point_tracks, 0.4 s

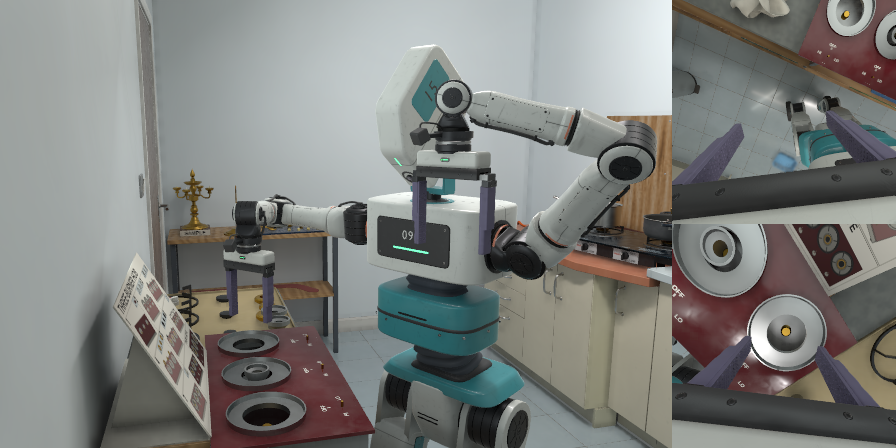R -218 229 1494, 0 98 17, -86 -9 51, 100. L 211 33 1079, 1 99 17, -71 -11 70, 128. Base. Camera 638, -1 -98 -18
0: (248.1, 267.0, 1.473)
1: (268.1, 316.9, 1.463)
2: (231.4, 309.0, 1.524)
10: (451.4, 175.7, 1.058)
11: (417.5, 235.8, 1.130)
12: (485.6, 246.6, 1.027)
base: (0.000, 0.000, 0.000)

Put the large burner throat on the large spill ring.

0: (248.0, 267.1, 1.472)
1: (268.1, 317.0, 1.463)
2: (231.3, 309.1, 1.523)
10: (451.7, 175.7, 1.058)
11: (417.6, 235.8, 1.130)
12: (485.8, 246.7, 1.027)
base: (0.000, 0.000, -0.106)
